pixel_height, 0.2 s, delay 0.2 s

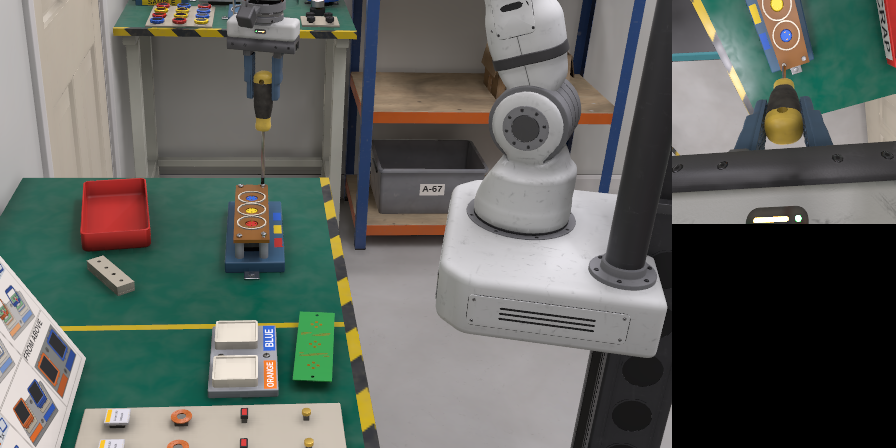R -104 461 1396, 0 100 1, -99 0 14, 31. Base. Camera 691, 2 45 89, 100 -4 0

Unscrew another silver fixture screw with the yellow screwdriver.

R261092227500391500469 B500500500
